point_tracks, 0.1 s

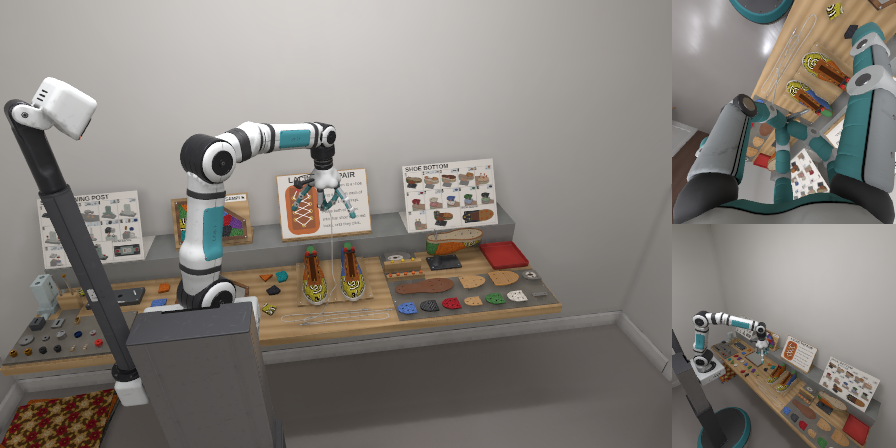R -31 -52 1433, 5 85 52, 31 -51 80, 0, tips 0 -10 134, 100 -33 139, 7 8 133, -4 2 134, -100 -33 139. Base. Camera 1203, -5 -85 -53
0: (323.3, 174.0, 1.370)
1: (324.4, 208.6, 1.425)
2: (326.5, 205.6, 1.441)
3: (0.000, -0.010, 0.134)
4: (0.100, -0.033, 0.139)
5: (0.007, 0.008, 0.133)
6: (-0.004, 0.002, 0.134)
7: (-0.100, -0.033, 0.139)
base: (0.000, 0.000, 0.000)

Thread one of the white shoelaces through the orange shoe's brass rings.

0: (322.9, 167.6, 1.360)
1: (324.1, 202.8, 1.415)
2: (326.1, 199.9, 1.431)
3: (0.000, -0.006, 0.131)
5: (0.004, 0.006, 0.131)
6: (-0.002, 0.001, 0.132)
